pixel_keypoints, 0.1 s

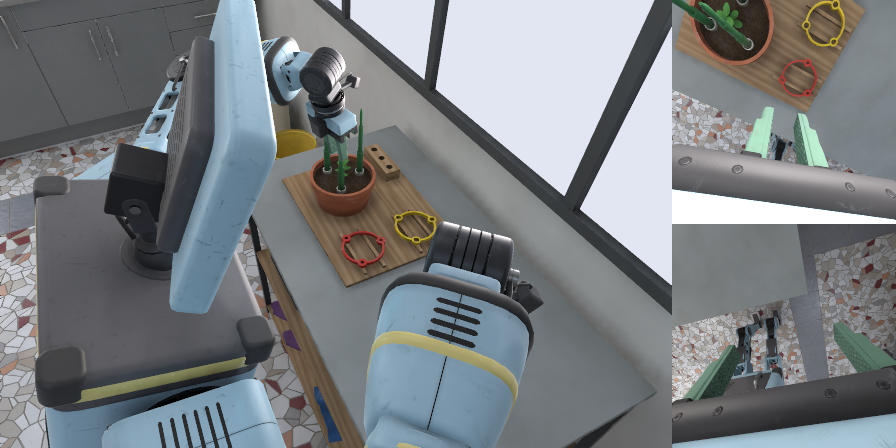R 125 182 588, 1 69 72, 42 65 -63, 110. L 4 -164 1057, 14 60 78, 63 55 -54, 26. Base. Camera 986, -1 -69 -72

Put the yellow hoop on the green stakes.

R613636501 L493327501 B501494503
